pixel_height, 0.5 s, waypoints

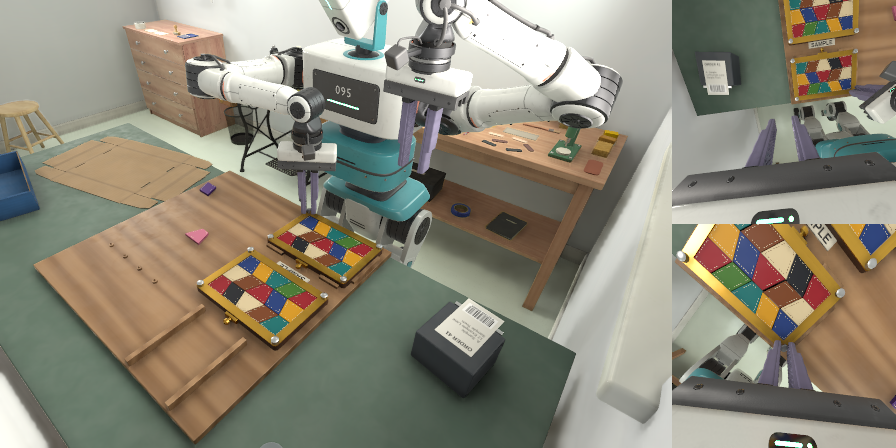R -56 559 790, 0 100 0, -100 0 5, 13. L 148 341 632, 0 100 0, -78 0 62, 29. Base. Camera 602, 1 61 79, 100 -2 0

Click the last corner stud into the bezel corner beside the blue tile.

R308211031500500500487 B500500500
